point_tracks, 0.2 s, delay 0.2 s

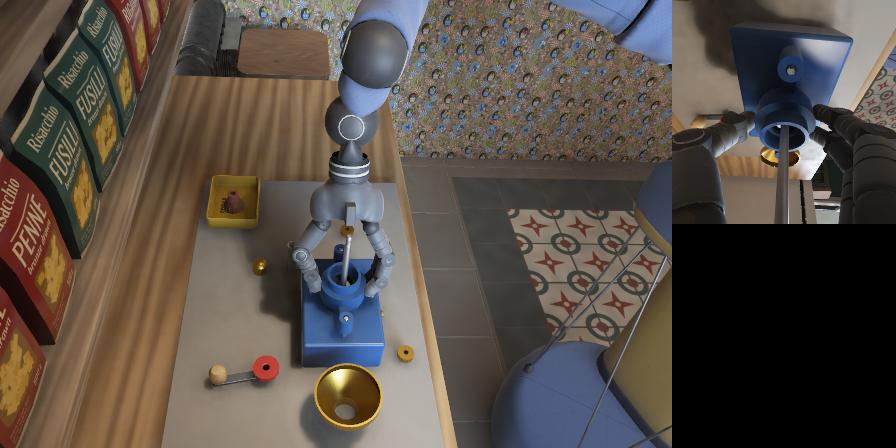R 11 92 908, -4 90 43, 99 0 10, 65, tips 0 -45 176, 15 43 178, -15 43 178. Camera 843, 7 -69 -72
0: (345.5, 212.1, 0.857)
1: (315.3, 279.9, 0.904)
2: (367.7, 279.4, 0.913)
3: (0.000, -0.045, 0.176)
4: (0.015, 0.043, 0.178)
5: (-0.015, 0.043, 0.178)

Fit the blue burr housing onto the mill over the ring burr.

0: (345.1, 218.8, 0.869)
1: (319.7, 285.4, 0.916)
2: (362.5, 285.0, 0.923)
3: (0.000, -0.020, 0.170)
4: (0.015, 0.024, 0.174)
5: (-0.015, 0.023, 0.174)
